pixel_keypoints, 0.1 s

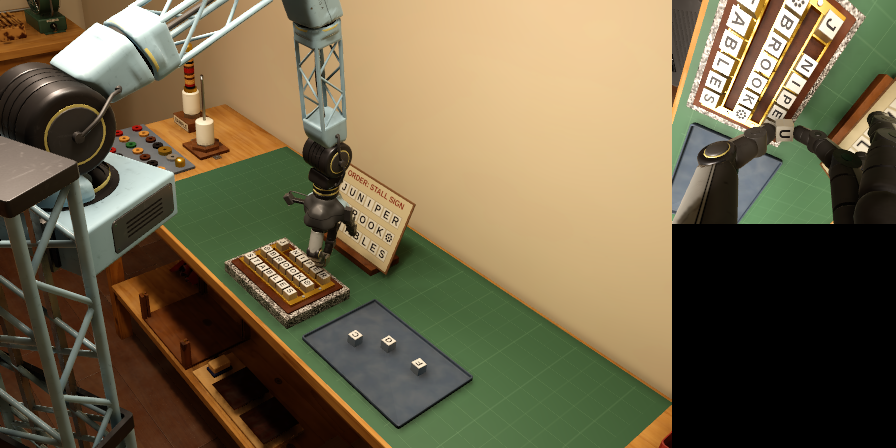R -29 72 1662, -4 81 59, 39 -53 75, 20, tips 0 -22 176, 30 112 167, 0 21 178, -30 111 167. Camera 1094, 5 -83 -56

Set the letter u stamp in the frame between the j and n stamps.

R469469522467532525472525516t500503499i500499500m500494499r500500500
